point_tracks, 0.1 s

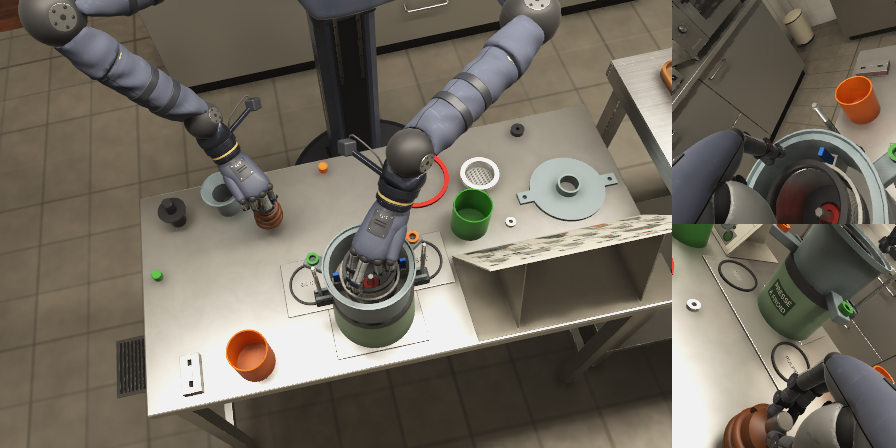R -154 -50 1258, 9 47 88, 66 63 -41, 9, tips 14 35 124, 24 58 126, 6 58 125, -10 40 62, -21 40 56. L 59 61 1022, 7 47 88, 51 -78 38, 96, tips 15 11 123, 24 -103 125, 6 -105 125, -10 -41 65, -21 -39 59. Base. Camera 1178, -9 -47 -88
0: (250.2, 168.3, 1.152)
1: (258.4, 195.3, 1.263)
2: (266.7, 203.6, 1.252)
3: (0.014, 0.035, 0.124)
4: (0.024, 0.058, 0.126)
5: (0.006, 0.058, 0.125)
6: (-0.010, 0.040, 0.062)
7: (-0.021, 0.040, 0.056)
10: (367.8, 225.7, 0.917)
11: (385.4, 232.2, 1.044)
12: (352.9, 286.0, 1.000)
13: (0.015, 0.011, 0.123)
14: (0.024, -0.103, 0.125)
15: (0.006, -0.105, 0.125)
16: (-0.010, -0.041, 0.065)
17: (-0.021, -0.039, 0.059)
base: (0.000, 0.000, 0.000)

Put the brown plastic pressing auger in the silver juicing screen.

0: (248.5, 155.8, 1.104)
1: (258.4, 186.4, 1.213)
2: (264.4, 192.3, 1.205)
3: (0.017, 0.057, 0.116)
4: (0.021, 0.044, 0.121)
5: (0.006, 0.048, 0.121)
6: (-0.010, 0.040, 0.059)
7: (-0.020, 0.039, 0.054)
10: (379.1, 216.4, 0.895)
11: (395.5, 224.2, 1.023)
12: (362.7, 278.7, 0.979)
13: (0.015, 0.011, 0.124)
14: (0.024, -0.105, 0.125)
16: (-0.010, -0.040, 0.066)
17: (-0.021, -0.039, 0.060)
